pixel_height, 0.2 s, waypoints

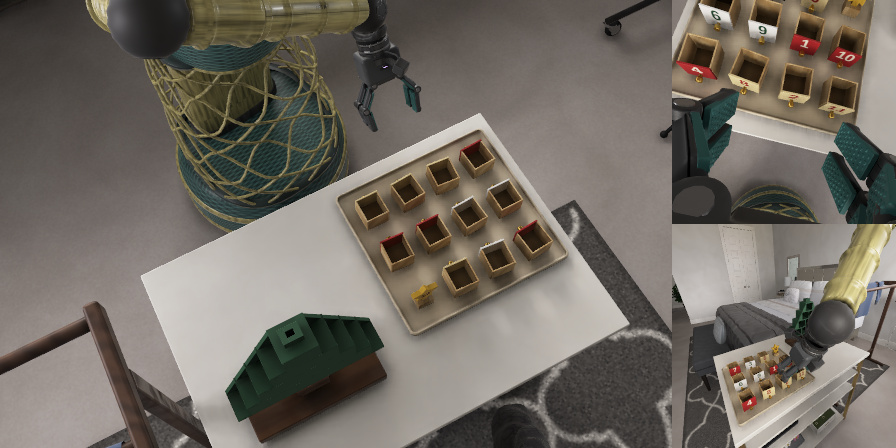R 35 1307 838, 22 87 -45, -90 0 -44, 89. Base. Camera 1491, -6 91 41, 100 6 0

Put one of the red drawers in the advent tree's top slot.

R396129168501499500477 B500500500
